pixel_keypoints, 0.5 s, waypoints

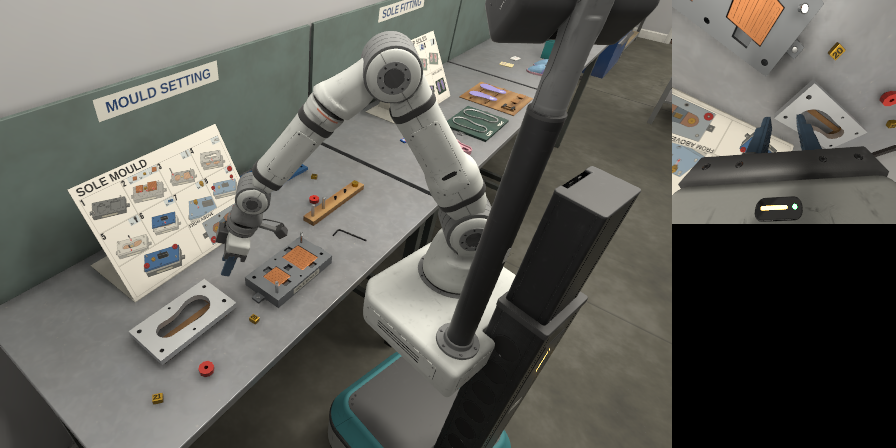R -257 94 1074, -39 71 59, 12 68 -73, 35. Base. Camera 885, 6 -76 -64

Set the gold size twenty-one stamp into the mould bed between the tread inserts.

R345606352342650364342682357 B500500500
